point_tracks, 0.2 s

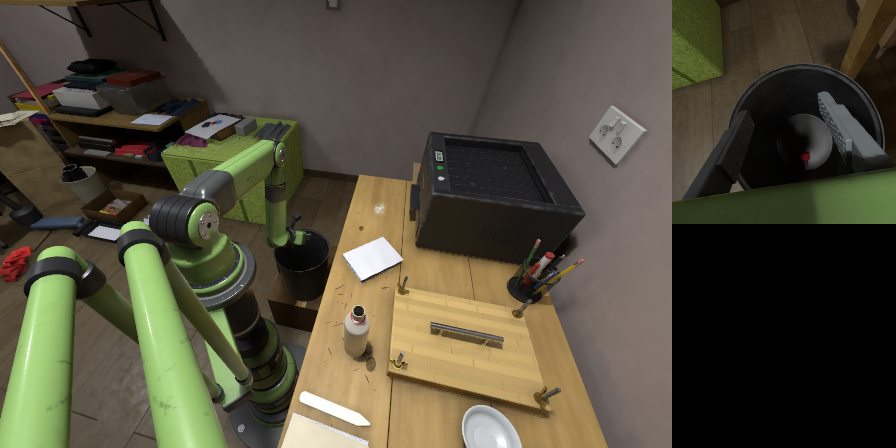R -149 44 1083, 18 0 98, 97 17 -18, 74. Camera 1390, 0 -72 -70
0: (288.1, 235.2, 0.965)
1: (287.7, 231.8, 1.091)
2: (309.4, 235.8, 1.075)

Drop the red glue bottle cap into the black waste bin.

0: (284.7, 229.9, 0.921)
1: (282.8, 226.7, 1.049)
2: (309.2, 231.4, 1.029)
